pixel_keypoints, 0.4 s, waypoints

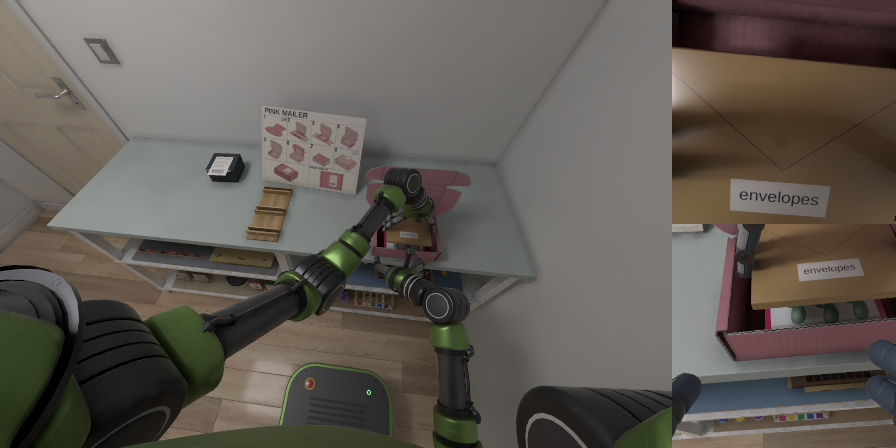R 183 112 743, 9 -24 97, 99 9 -7, 99, tips 0 -59 145, 12 57 147, -12 57 147. L 246 16 836, 0 54 84, 99 10 -6, 126, tips 0 80 143, 12 -80 143, -12 -80 143. Base. Head 7 54. Camera 1586, 0 -58 -81

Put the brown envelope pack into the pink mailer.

R566581500537551500581557499t500500500i500500500m500500500 L579480524591513520549507520t500488505i500509504m500512505 B500500500 E499500
